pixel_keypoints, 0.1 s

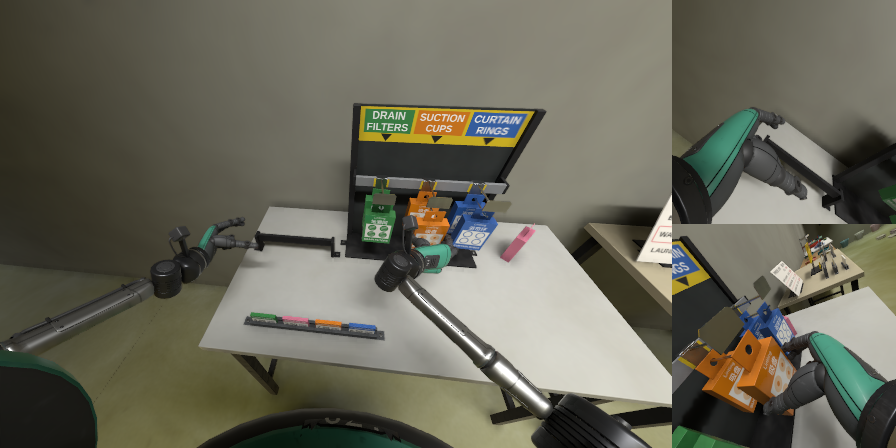R 253 40 612, 19 -30 93, 98 15 -15, 80, tips 15 -3 125, 26 93 128, 6 89 125, -10 41 59, -21 40 53. L -257 27 646, 76 -9 64, 57 56 -60, 96, tips 15 12 123, 24 -105 125, 6 -107 125, -10 -40 66, -21 -39 59. Base. Head 6 43. Camera 652, 0 -73 -69

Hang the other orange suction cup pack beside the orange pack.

R599543509575513507607522508t500505501i499496501m500500500r500499500l500500500 L363520500t500500500i500500500m500500500r500500500l500500500 B500500500
